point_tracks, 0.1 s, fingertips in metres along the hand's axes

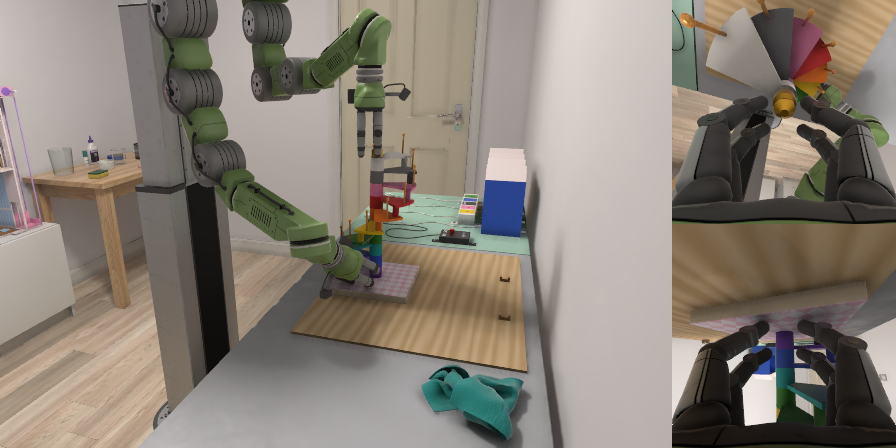R 61 123 1148, 45 37 81, -83 -17 53, 30, tips 19 -23 146, 18 23 146, -18 23 147, -18 -23 147. L 76 -173 1112, 1 95 32, -5 32 -95, 35, tips 19 25 147, 18 -26 146, -18 -25 147, -18 24 146. Base. Camera 1310, -1 -95 -31
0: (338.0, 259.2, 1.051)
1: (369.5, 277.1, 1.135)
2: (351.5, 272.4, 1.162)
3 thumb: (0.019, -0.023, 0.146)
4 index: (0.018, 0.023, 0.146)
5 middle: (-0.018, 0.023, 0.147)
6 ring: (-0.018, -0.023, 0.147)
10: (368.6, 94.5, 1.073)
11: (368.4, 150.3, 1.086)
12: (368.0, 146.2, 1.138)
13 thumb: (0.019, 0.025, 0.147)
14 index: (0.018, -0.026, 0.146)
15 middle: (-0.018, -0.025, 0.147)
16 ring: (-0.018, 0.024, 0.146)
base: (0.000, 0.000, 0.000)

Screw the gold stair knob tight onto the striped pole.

0: (337.7, 261.4, 1.054)
1: (366.4, 278.4, 1.142)
2: (353.9, 275.1, 1.160)
3 thumb: (0.020, -0.023, 0.146)
4 index: (0.018, 0.018, 0.146)
10: (370.2, 94.8, 1.065)
11: (375.3, 150.8, 1.080)
12: (364.0, 147.2, 1.126)
13 thumb: (0.019, 0.025, 0.146)
14 index: (0.018, -0.025, 0.147)
15 middle: (-0.018, -0.024, 0.147)
16 ring: (-0.018, 0.025, 0.146)
